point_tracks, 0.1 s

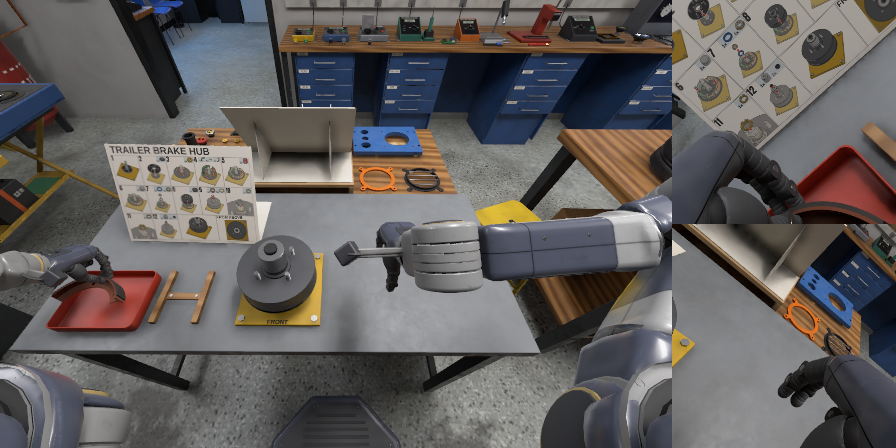R 100 79 501, 0 64 77, -1 -77 64, 76, tips 15 1 125, 24 92 125, 7 92 126, -10 40 66, -21 39 59. L -584 132 641, -4 65 76, -10 75 -65, 0, tips 14 -39 124, 24 -52 126, 6 -55 125, -10 -43 56, -22 -42 51. Base. Head 0 50. Camera 677, 0 -64 -77
0: (397.3, 224.0, 0.409)
1: (389.5, 285.8, 0.470)
2: (383.0, 243.1, 0.532)
3: (0.015, 0.001, 0.125)
4: (0.024, 0.092, 0.125)
5: (0.007, 0.092, 0.126)
6: (-0.010, 0.040, 0.066)
7: (-0.021, 0.039, 0.059)
10: (65.2, 248.1, 0.550)
11: (99.0, 279.3, 0.635)
12: (104.5, 272.2, 0.648)
13: (0.014, -0.039, 0.124)
14: (0.024, -0.052, 0.126)
15: (0.006, -0.055, 0.125)
16: (-0.010, -0.043, 0.056)
17: (-0.022, -0.042, 0.051)
base: (0.000, 0.000, 0.000)
head: (-0.001, 0.871)

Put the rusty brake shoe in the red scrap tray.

0: (397.4, 224.0, 0.409)
1: (389.6, 285.9, 0.470)
2: (383.0, 243.1, 0.532)
6: (-0.010, 0.041, 0.065)
10: (68.2, 249.9, 0.559)
11: (101.1, 280.5, 0.643)
12: (106.5, 273.5, 0.657)
13: (0.023, -0.082, 0.099)
14: (0.018, -0.032, 0.115)
15: (0.004, -0.033, 0.111)
17: (-0.021, -0.042, 0.051)
